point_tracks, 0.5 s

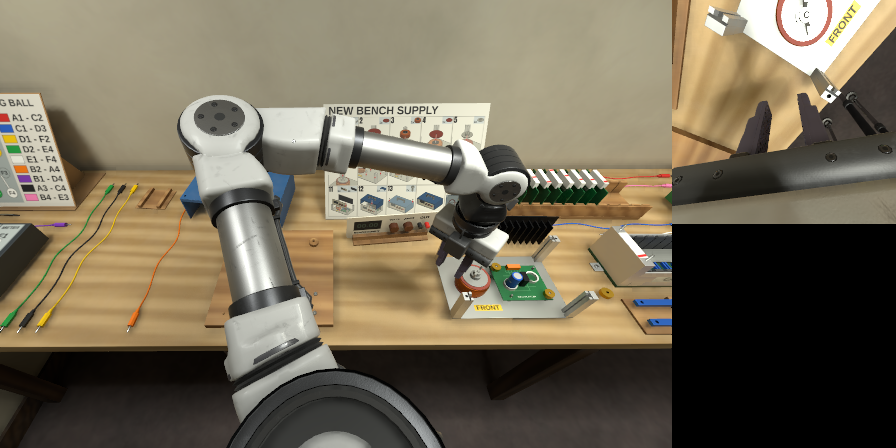R 225 81 574, 0 67 75, 71 52 -47, 31. Base. Head 0 48. Camera 610, 0 -67 -74
0: (470.6, 223.6, 0.484)
1: (438.4, 256.9, 0.586)
2: (461.5, 272.0, 0.562)
base: (0.000, 0.000, 0.000)
head: (-0.001, 0.839)

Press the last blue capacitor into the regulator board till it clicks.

0: (393.8, 233.0, 0.482)
1: (372.6, 267.3, 0.579)
2: (396.8, 277.9, 0.563)
